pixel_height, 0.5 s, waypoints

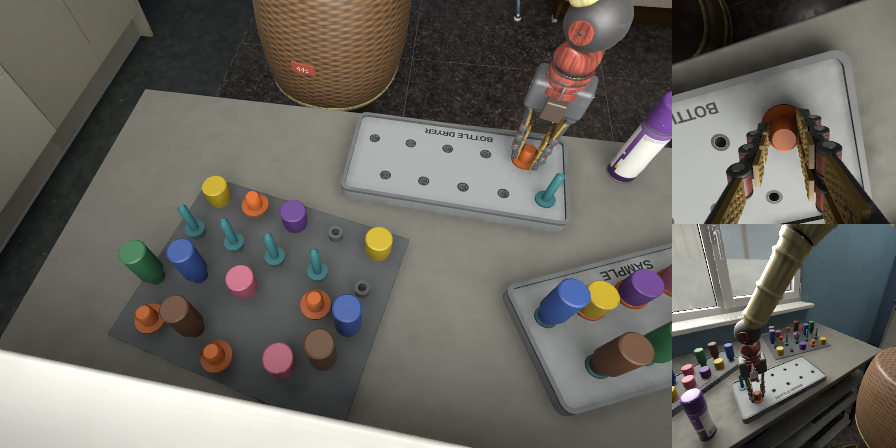R 341 663 540, 0 100 0, 90 0 -43, 27. Base. Camera 711, -4 86 51, 100 4 0

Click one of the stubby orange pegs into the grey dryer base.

R531146064501500501513 B500500500
